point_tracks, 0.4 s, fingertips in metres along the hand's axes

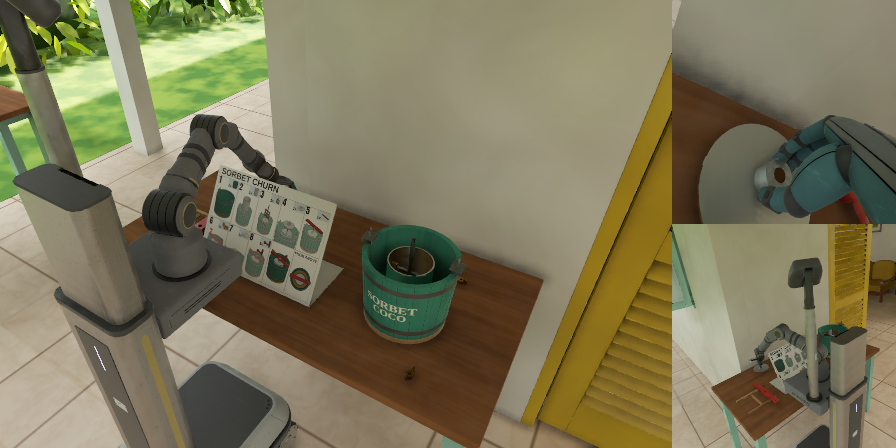R -186 -92 1743, -1 81 59, 89 -27 38, 24, tips 13 21 104, 18 57 106, 3 57 105. Base. Camera 1700, 1 -81 -59
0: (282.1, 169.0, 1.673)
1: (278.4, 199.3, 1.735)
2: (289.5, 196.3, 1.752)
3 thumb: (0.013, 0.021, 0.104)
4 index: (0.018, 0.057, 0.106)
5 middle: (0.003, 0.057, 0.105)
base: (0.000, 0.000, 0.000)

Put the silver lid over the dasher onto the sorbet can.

0: (282.5, 146.8, 1.613)
1: (280.7, 178.4, 1.678)
2: (288.3, 176.7, 1.688)
3 thumb: (0.015, 0.040, 0.099)
4 index: (0.018, 0.043, 0.101)
5 middle: (0.004, 0.052, 0.103)
